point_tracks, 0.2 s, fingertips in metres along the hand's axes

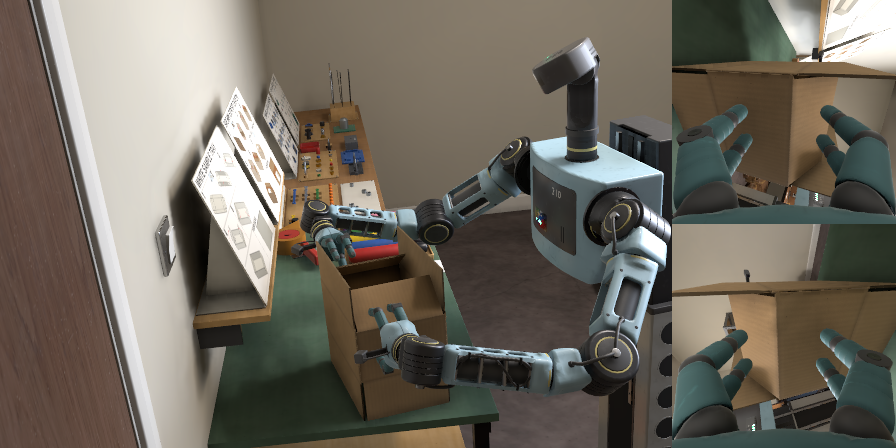R 19 106 1763, 32 56 -76, 3 80 60, 75, tips 18 -46 131, 19 46 131, -19 46 131, -19 -45 131. L 96 210 1478, -21 -6 98, -17 -98 -10, 76, tips 19 46 131, 19 -46 131, -19 -45 131, -19 46 131. Base. Camera 1756, -11 -92 -37
0: (326.5, 239.2, 1.854)
1: (342.5, 253.1, 1.734)
2: (343.7, 285.0, 1.791)
3 thumb: (0.018, -0.046, 0.131)
4 index: (0.019, 0.046, 0.131)
5 middle: (-0.019, 0.046, 0.131)
6 ring: (-0.019, -0.045, 0.131)
10: (403.7, 346.7, 1.361)
11: (381.1, 308.7, 1.473)
12: (389.3, 357.0, 1.483)
13 thumb: (0.019, 0.046, 0.131)
14 index: (0.019, -0.046, 0.131)
15 middle: (-0.019, -0.045, 0.131)
16 ring: (-0.019, 0.046, 0.131)
base: (0.000, 0.000, 0.000)

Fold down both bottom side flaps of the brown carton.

0: (327.6, 218.7, 1.827)
1: (343.7, 240.5, 1.708)
2: (340.8, 272.8, 1.796)
3 thumb: (0.018, -0.060, 0.131)
4 index: (0.019, 0.059, 0.131)
5 middle: (-0.019, 0.059, 0.131)
6 ring: (-0.019, -0.059, 0.131)
10: (405.6, 335.3, 1.352)
11: (389.3, 301.9, 1.469)
12: (389.1, 347.2, 1.471)
13 thumb: (0.019, 0.041, 0.131)
14 index: (0.019, -0.041, 0.131)
15 middle: (-0.019, -0.041, 0.131)
16 ring: (-0.019, 0.041, 0.131)
